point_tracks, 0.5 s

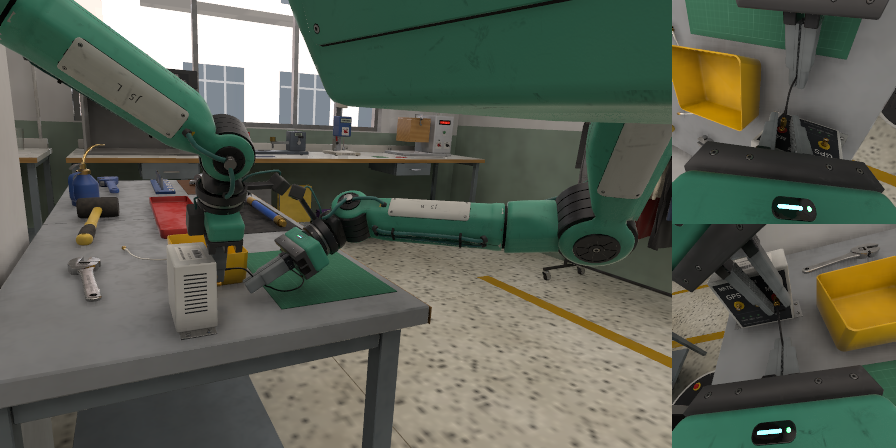R -138 98 719, -81 53 -25, -42 -22 88, 1. L -189 71 684, -21 82 53, 38 56 -73, 18. Base. Camera 296, 5 -97 -23
0: (311.4, 242.8, 0.749)
1: (253.3, 284.5, 0.710)
2: (250.2, 280.2, 0.728)
10: (219.6, 203.1, 0.621)
11: (216.8, 275.8, 0.670)
12: (212.5, 260.2, 0.699)
base: (0.000, 0.000, 0.000)

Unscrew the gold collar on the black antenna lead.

0: (311.3, 243.0, 0.750)
1: (253.2, 284.5, 0.711)
2: (250.2, 280.4, 0.728)
10: (208.5, 193.0, 0.707)
11: (217.1, 265.5, 0.673)
12: (213.1, 267.6, 0.708)
